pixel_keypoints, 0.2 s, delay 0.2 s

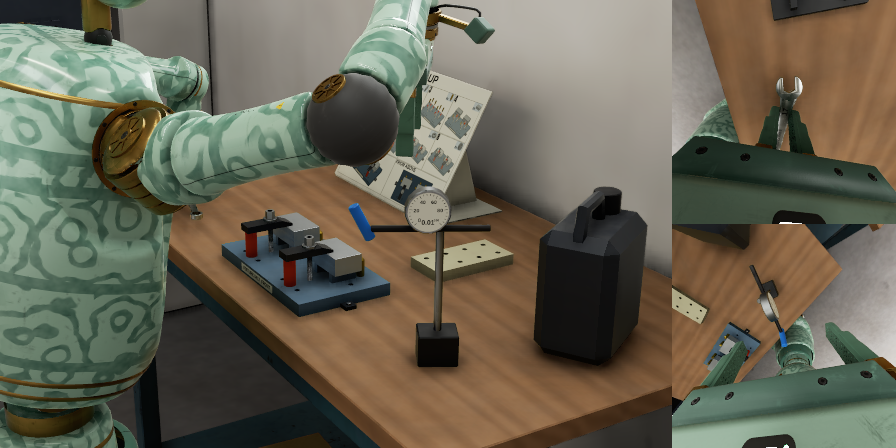R 90 -113 1381, 0 94 35, -14 35 -93, 110. L -273 -60 2071, 0 93 36, 97 -8 21, 15. Base. Camera 716, -1 -94 -35

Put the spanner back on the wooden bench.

R574218500 L348376507357467507346470507 B500500500
